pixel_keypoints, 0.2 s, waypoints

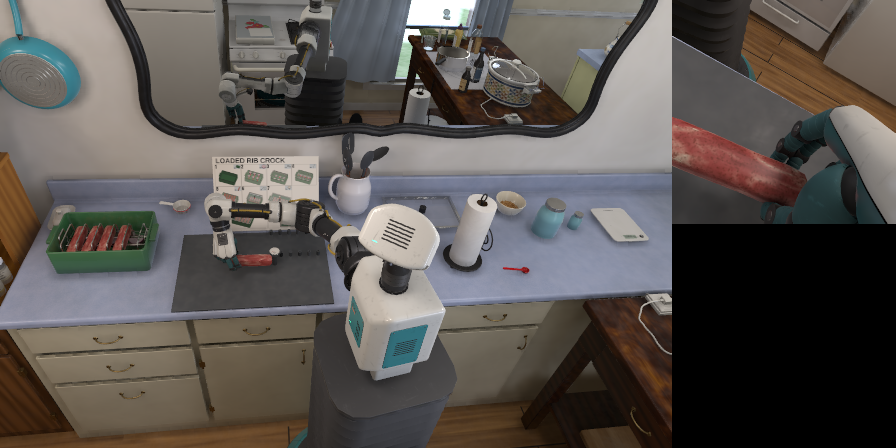R -353 128 1640, 11 56 82, 11 81 -57, 29, tips 15 26 124, 24 69 126, 7 70 125, -10 40 59, -21 40 54. Base. Camera 1312, 7 -74 -66

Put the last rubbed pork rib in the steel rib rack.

R378500459390525458387538461t504535486i497479493m498483493r500501499l500501499 B499500500
